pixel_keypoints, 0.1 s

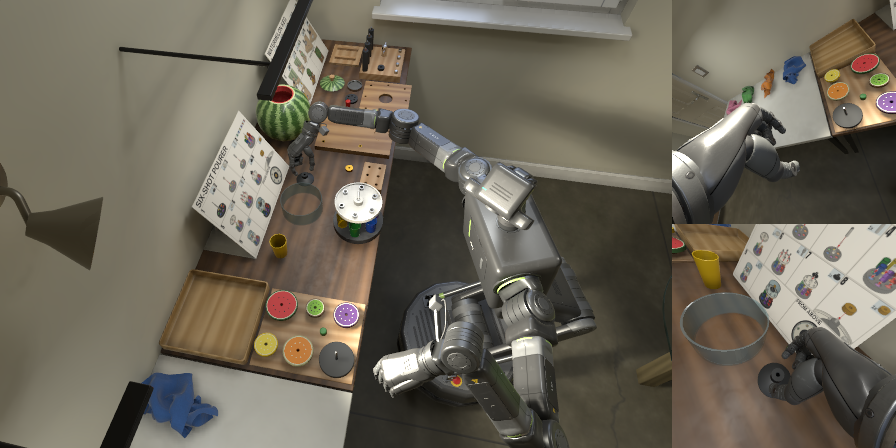R -122 -201 1653, 16 78 60, -93 33 -18, 29, tips 15 16 125, 15 77 126, 6 43 74, -10 41 65, -22 40 59. L 130 332 970, 3 55 83, 99 -12 5, 33, tips 15 -13 125, 15 -80 126, 6 -43 74, -10 -41 66, -22 -39 59. Base. Camera 1314, -3 -55 -83

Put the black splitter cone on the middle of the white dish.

R461379506472418505463423506t500507500i500495500m500500500r500500499l500500500 L563699500571721500544726500t500500500i500501500m500500500r500500499l500500500 B500500500
